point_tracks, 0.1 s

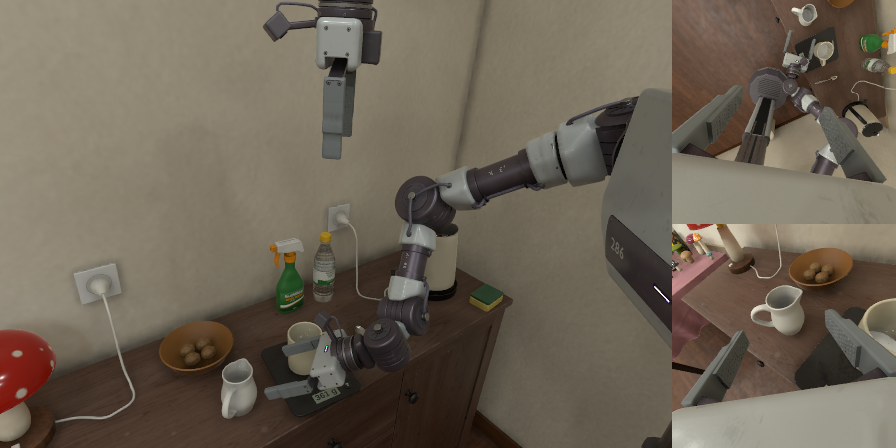R -109 292 818, -89 32 32, 17 -42 89, 104. L 3 -115 539, -5 90 44, 14 -43 89, 104. Camera 754, 5 -90 -44
0: (334.1, 356.5, 0.779)
1: (271.0, 393.9, 0.762)
2: (289.0, 347.7, 0.873)
10: (342.8, 35.8, 0.486)
11: (343.5, 125.6, 0.594)
12: (330.4, 148.2, 0.484)

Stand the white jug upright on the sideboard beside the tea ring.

0: (335.2, 355.7, 0.777)
1: (271.9, 393.0, 0.761)
2: (289.9, 346.8, 0.871)
10: (342.6, 35.9, 0.487)
11: (343.4, 125.6, 0.595)
12: (330.2, 148.3, 0.484)
